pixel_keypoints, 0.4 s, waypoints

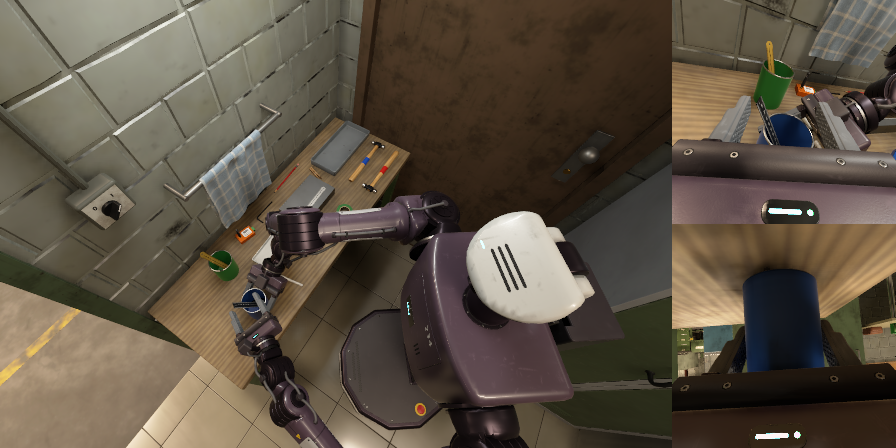R -250 256 939, -43 90 11, 87 44 -23, 72. L -254 230 847, -54 -62 57, 78 -62 7, 70. Base. Camera 998, 3 -50 -87

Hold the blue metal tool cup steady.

R434571500403606503435637496 L432700420428623427400656427 B500500500
